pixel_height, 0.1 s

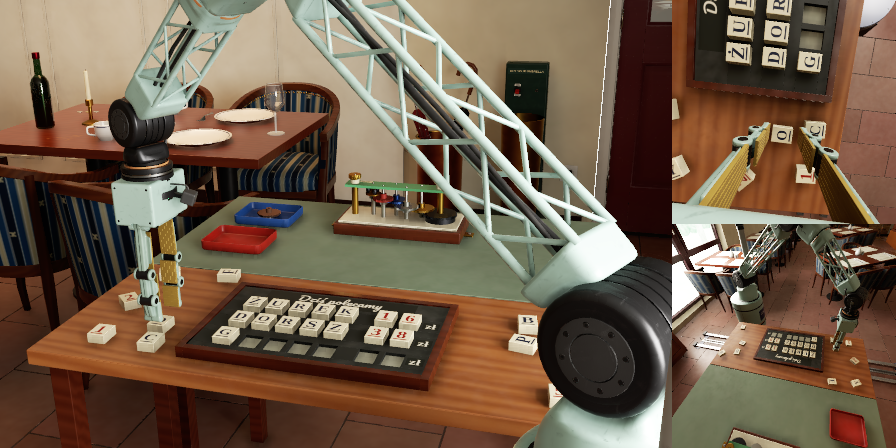R -335 631 1401, 2 100 -2, -32 -1 -95, 56. Base. Camera 690, -1 33 94, 100 2 0

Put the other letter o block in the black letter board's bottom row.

R158300057502500502500 B500500500
